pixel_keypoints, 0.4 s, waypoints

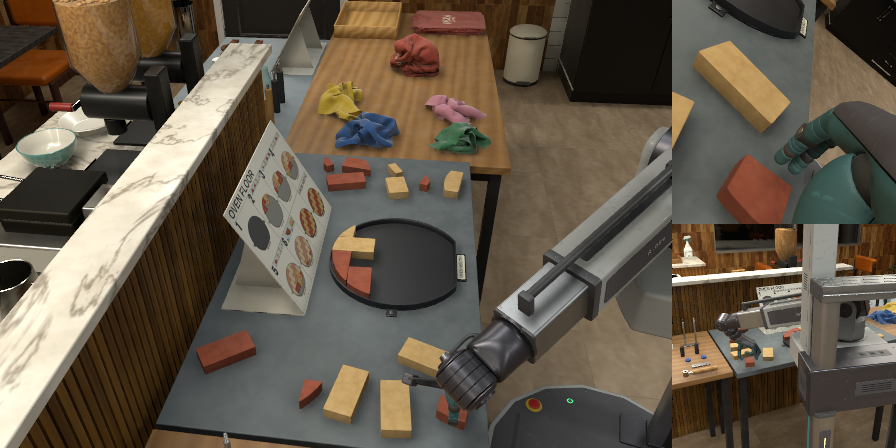R 220 324 1075, 2 81 59, 36 -56 75, 57, tips 15 12 122, 23 83 123, 7 84 123, -8 31 79, -18 32 70. Base. Camera 1745, -2 -81 -59

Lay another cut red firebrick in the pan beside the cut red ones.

R625710513614796517622755508t500507500i500492500m500492500r500500500l500500500 B500500500
